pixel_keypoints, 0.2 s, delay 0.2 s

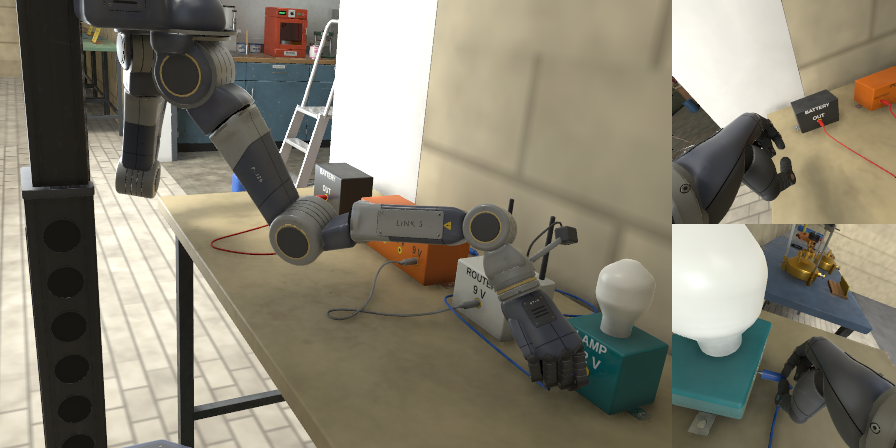R 313 222 882, 24 89 40, 28 33 -90, 0, tips 16 37 107, 19 54 108, 7 44 67, -10 41 60, -22 40 54. L -257 -239 1602, 28 95 11, -85 30 -42, 5, tips 18 -32 106, 18 -62 108, 6 -43 74, -10 -40 66, -21 -39 59. Base. Camera 499, 7 -95 -32

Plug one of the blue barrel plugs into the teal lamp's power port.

R719627505723727505733739505t502506497i501495497m500501498r500501498l501501499 L383287500392360499403355501t500500500i500499500m500500500r500500500l500500500 B500500500
